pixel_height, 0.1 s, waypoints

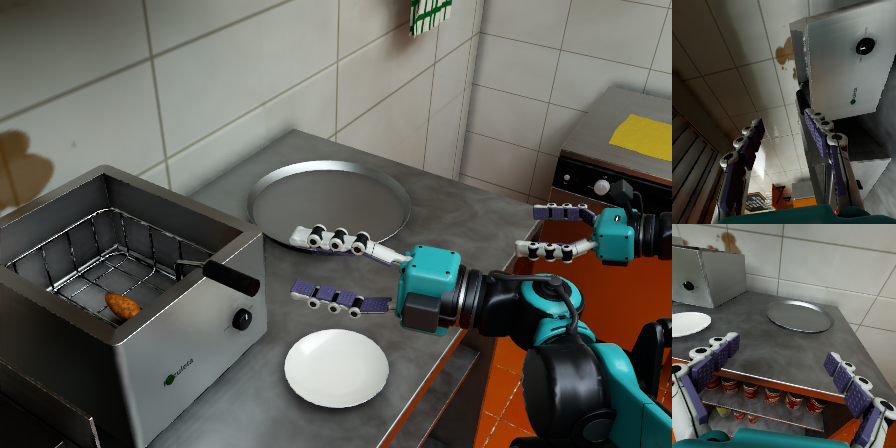R 313 619 876, -87 25 41, 45 8 89, 116. L -22 468 586, -96 0 29, 0 100 0, 62. Camera 739, 1 57 82, 100 -2 0

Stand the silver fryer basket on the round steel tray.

R521242094 L308284244501501499500
